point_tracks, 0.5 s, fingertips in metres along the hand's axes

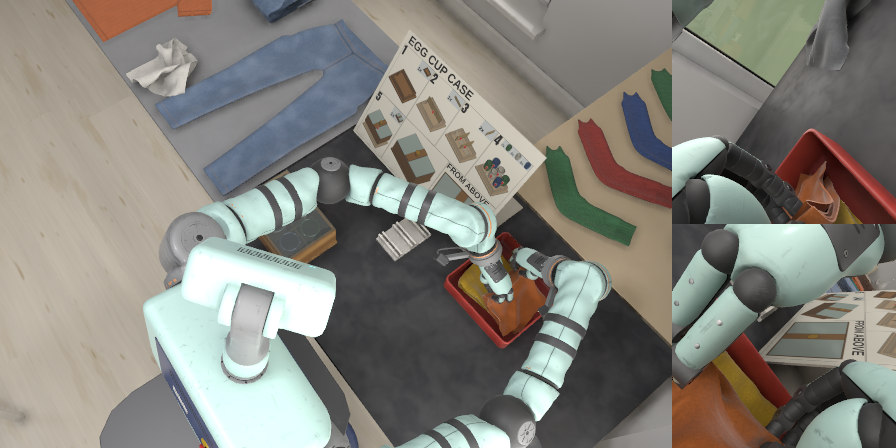R 395 99 1223, 10 33 94, -60 -73 32, 0, tips 14 36 102, 18 48 104, 3 49 104. L 329 143 1203, 14 38 91, -62 -69 38, 2, tips 13 -34 103, 18 -49 105, 4 -49 104. Base. Camera 1228, 0 -43 -90
0: (533.0, 253.9, 1.111)
1: (523.6, 273.2, 1.220)
2: (517.0, 266.1, 1.226)
3 thumb: (0.014, 0.036, 0.102)
4 index: (0.018, 0.048, 0.104)
5 middle: (0.003, 0.049, 0.104)
10: (499.1, 273.8, 1.093)
11: (488.1, 287.2, 1.207)
12: (495.6, 294.9, 1.199)
13 thumb: (0.013, -0.034, 0.103)
14 index: (0.018, -0.049, 0.105)
15 middle: (0.004, -0.049, 0.104)
base: (0.000, 0.000, 0.000)

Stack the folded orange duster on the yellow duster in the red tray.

0: (522.8, 247.3, 1.130)
1: (514.5, 266.8, 1.240)
2: (508.1, 259.8, 1.246)
3 thumb: (0.015, 0.047, 0.098)
4 index: (0.017, 0.041, 0.101)
5 middle: (0.003, 0.046, 0.103)
10: (490.1, 267.4, 1.112)
11: (480.4, 281.0, 1.226)
12: (487.0, 287.9, 1.219)
13 thumb: (0.014, -0.046, 0.098)
14 index: (0.017, -0.040, 0.101)
15 middle: (0.004, -0.045, 0.103)
